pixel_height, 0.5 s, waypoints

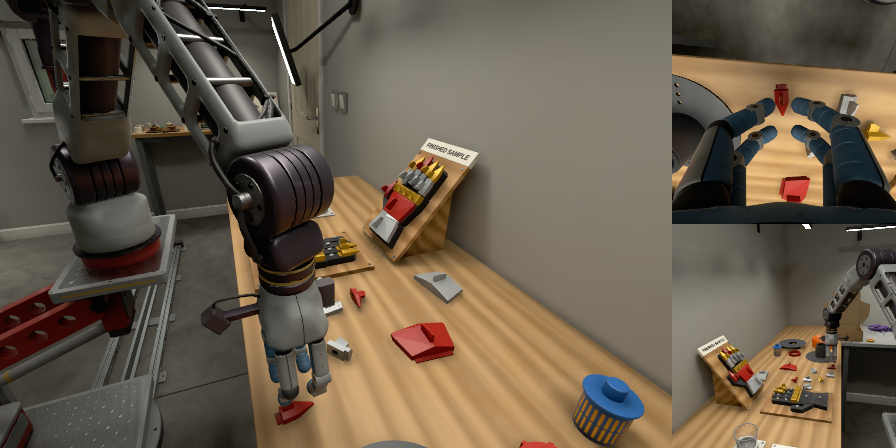R -51 350 284, 0 100 -1, -43 1 91, 17, tips 19 -17 147, 18 16 146, -18 16 147, -18 -16 147. Base. Camera 409, 0 43 91, 100 0 0

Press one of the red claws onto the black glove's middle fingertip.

R297380054500499500499t500500500i500500500m500500500r500501500 B500500500
